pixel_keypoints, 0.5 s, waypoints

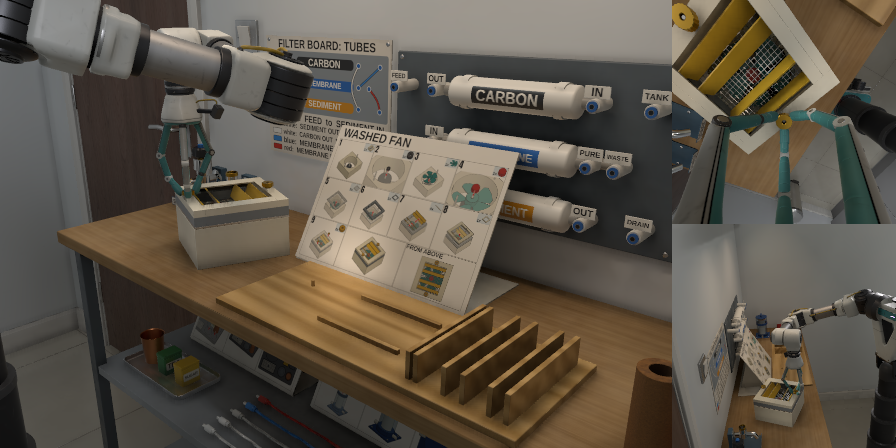R -313 -71 1370, 0 95 32, -74 22 -64, 20, tips 0 -16 199, 14 8 199, -14 9 199. Base. Camera 513, -1 -95 -32

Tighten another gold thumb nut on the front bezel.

R348364500357449487348447513t500510497i487491495m511490495 B500500500
